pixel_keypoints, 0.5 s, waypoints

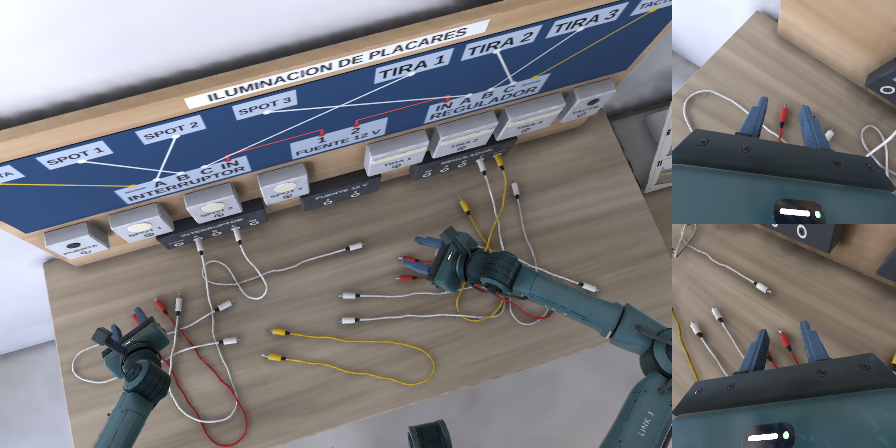R 164 59 1241, -63 -13 76, 45 -86 23, 44. L -411 195 1197, -44 -35 83, 79 -59 17, 44. Base. Camera 1269, 0 -27 -96

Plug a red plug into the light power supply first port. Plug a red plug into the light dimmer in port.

R622561513572561514582530511 L308692516307634513288655516 B500500500
